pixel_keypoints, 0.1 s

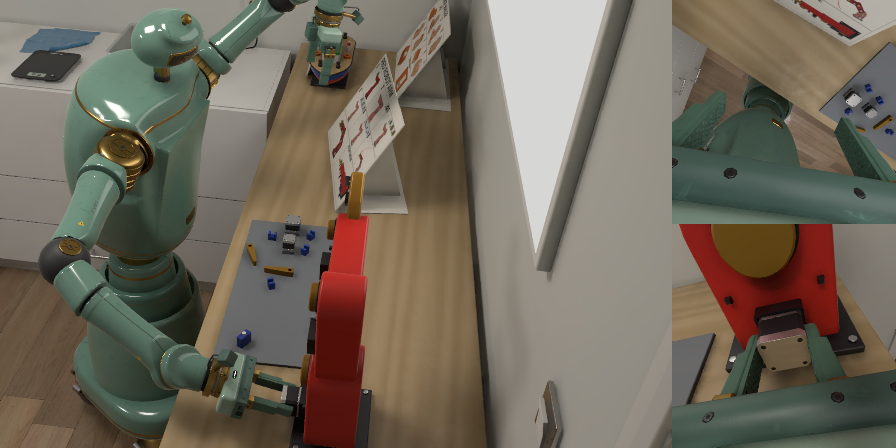R -89 321 1375, 94 31 15, -7 59 -81, 42. L -46 -385 1859, -21 79 58, 28 62 -73, 110. Base. Camera 1128, 6 -81 -59

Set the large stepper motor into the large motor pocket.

R388731505453742498449775504 L490199500 B500500500
